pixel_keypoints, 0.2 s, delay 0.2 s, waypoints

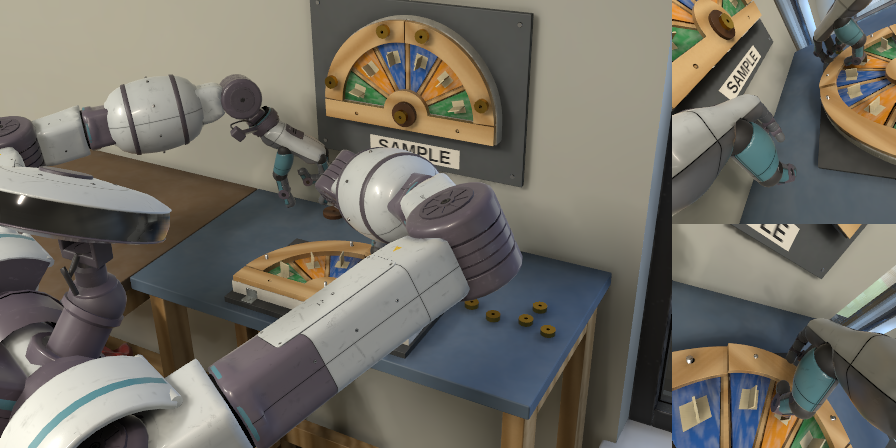R 131 90 1652, 7 89 46, 92 -23 32, 20, tips 24 30 133, 25 86 135, 9 55 78. L -60 -54 1834, 6 87 49, -100 6 2, 29, tips 21 -24 153, 22 -91 154, 9 -55 92. Camera 1755, -5 -88 -48

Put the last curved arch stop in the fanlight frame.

R567489502564577503575572500t501508497i502490497m500500500 L465379500456461500483457500i500500500m500500500
